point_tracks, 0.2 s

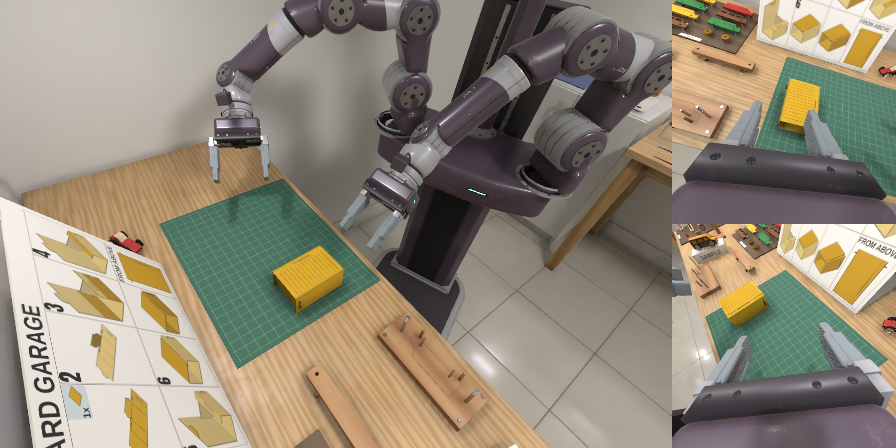R -205 -106 748, 11 98 -14, -98 8 -17, 94. L 45 18 661, -62 79 -2, -70 -54 46, 60. Base. Camera 621, 8 -70 -71
0: (236.8, 122.0, 0.765)
1: (267.1, 172.8, 0.758)
2: (213.0, 175.7, 0.738)
10: (397.3, 182.9, 0.663)
11: (343.7, 220.9, 0.679)
12: (374.6, 244.1, 0.642)
base: (0.000, 0.000, 0.000)

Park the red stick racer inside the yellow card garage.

0: (236.7, 122.1, 0.765)
1: (267.0, 172.9, 0.758)
2: (212.8, 175.8, 0.738)
10: (397.1, 182.8, 0.663)
11: (343.6, 220.9, 0.679)
12: (374.5, 244.1, 0.642)
base: (-0.012, -0.027, 0.089)
